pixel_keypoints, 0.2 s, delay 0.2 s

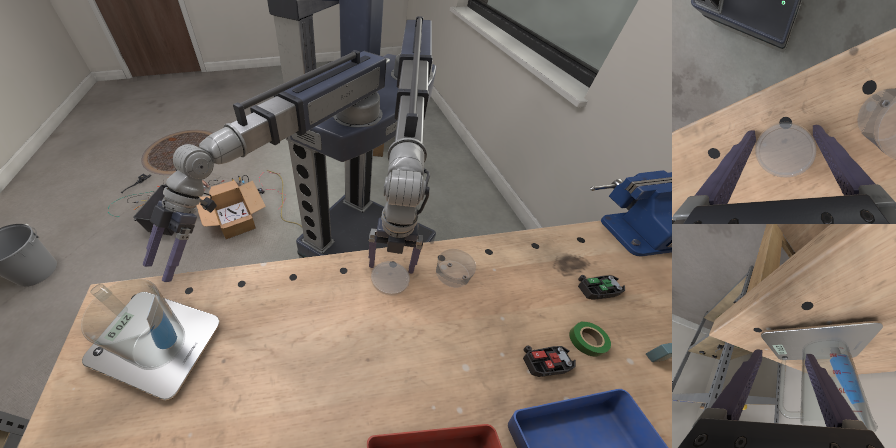R -377 94 682, -37 92 13, 81 39 -43, 60. L 130 96 752, 3 67 74, 98 13 -16, 80. Camera 1519, -3 -68 -74

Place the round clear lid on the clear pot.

R340487500312552500334577500 L560512496576566496533557496
